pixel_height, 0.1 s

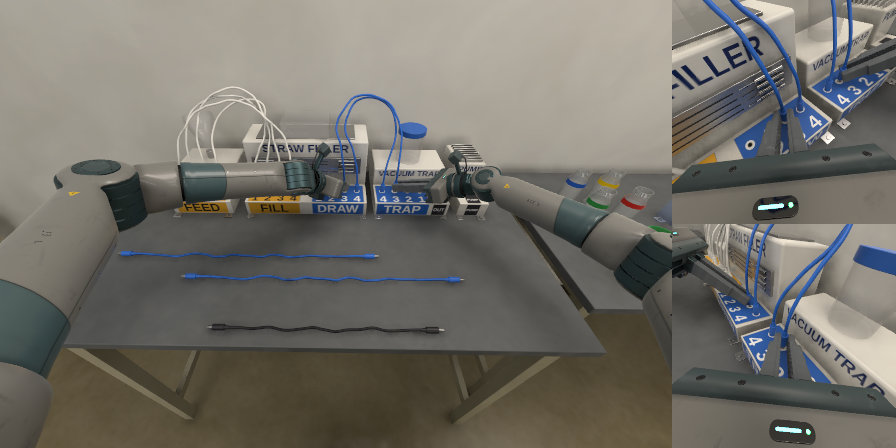R 196 495 700, -71 42 57, 63 0 78, 12. L 21 495 699, 44 57 69, 84 0 -54, 11. Base. Camera 571, 0 69 73, 100 0 0

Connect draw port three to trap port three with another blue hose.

R397188064498500498488 L341188064498500501489 B500500500
